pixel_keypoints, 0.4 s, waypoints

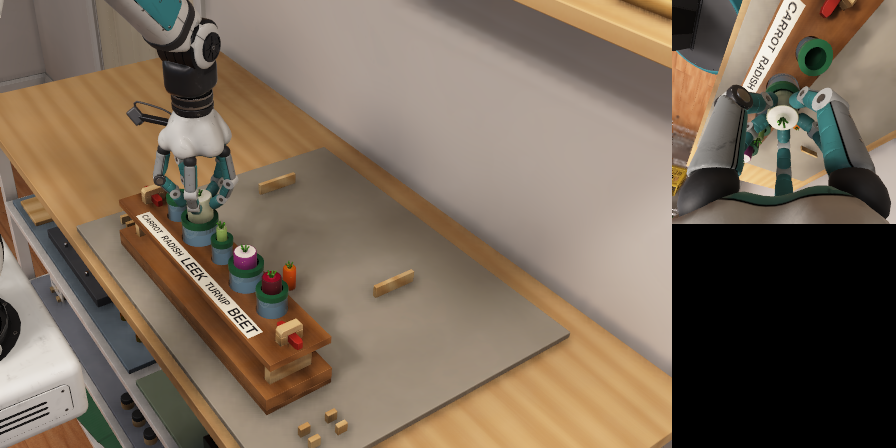R -210 -43 1261, -4 82 58, 96 -13 25, 34, tips 0 -26 147, 23 -7 147, 14 19 146, -15 20 147, -25 -8 146. Base. Camera 1729, 4 -82 -58

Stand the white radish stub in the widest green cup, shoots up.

R358363504350467506376462503t500510495i487504494m493490495r510488493l511504495 B500500500
